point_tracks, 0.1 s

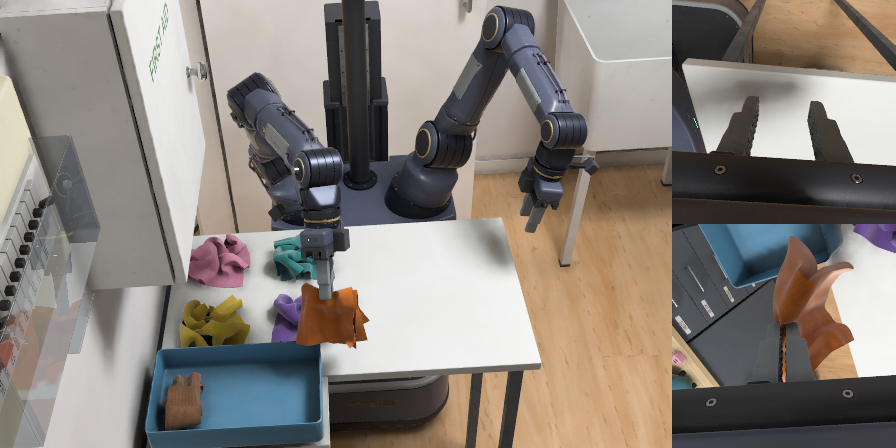R -17 122 1519, 6 98 18, 30 -19 93, 3. L 401 -11 1763, -16 75 65, 4 66 -75, 42. Base. Camera 2169, -5 -75 -66
0: (321.2, 225.0, 1.498)
1: (323.4, 292.5, 1.509)
2: (327.4, 289.1, 1.530)
10: (545.9, 172.4, 1.686)
11: (530.7, 227.6, 1.740)
12: (524.5, 208.2, 1.787)
base: (0.000, 0.000, 0.000)

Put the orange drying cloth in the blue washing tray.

0: (307.5, 235.2, 1.488)
1: (310.1, 303.7, 1.490)
2: (313.0, 301.4, 1.510)
10: (545.8, 172.3, 1.686)
11: (530.6, 227.5, 1.740)
12: (524.4, 208.1, 1.787)
